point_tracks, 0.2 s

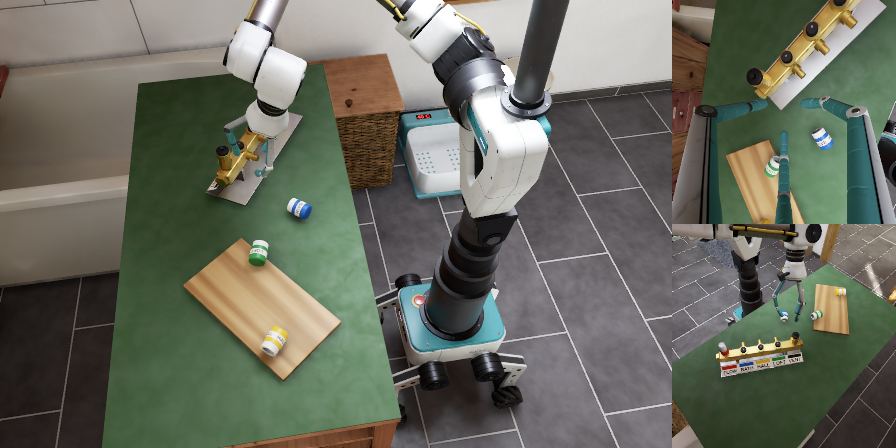R -185 -150 1190, -31 39 87, 94 29 21, 59, tips 0 -36 200, 31 18 200, -31 18 200. Base. Camera 1891, -1 -59 -81
0: (262.8, 127.2, 1.086)
1: (235.4, 150.8, 1.182)
2: (269.5, 161.8, 1.198)
3: (0.000, -0.036, 0.200)
4: (0.031, 0.018, 0.200)
5: (-0.031, 0.018, 0.200)
base: (0.000, 0.000, 0.000)

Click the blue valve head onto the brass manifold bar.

0: (279.9, 138.8, 1.089)
1: (247.0, 163.5, 1.176)
2: (280.9, 163.3, 1.209)
4: (0.032, 0.017, 0.200)
5: (-0.031, 0.018, 0.199)
